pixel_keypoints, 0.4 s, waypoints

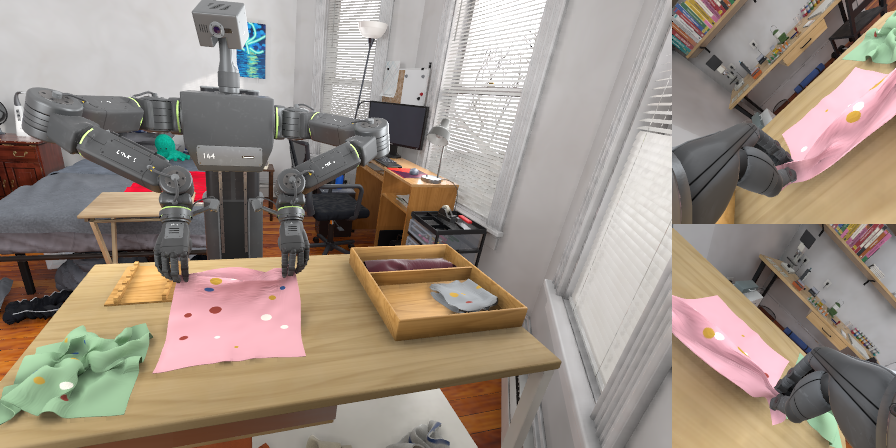R -330 113 724, -8 93 36, 25 37 -89, 0, tips 13 31 104, 18 43 106, 3 44 106, -11 38 102, -23 40 92. L -115 109 781, -8 92 37, -25 -38 89, 0, tips 14 -35 103, 19 -47 106, 5 -43 104, -11 -39 102, -23 -40 92. Base. Camera 499, 8 -93 -37

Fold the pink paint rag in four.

R345461486t505539475i496475486m501486492r500500500 L456461489453532490454539490t505465476i497525487m499510494r500500500l500500500 B500500500
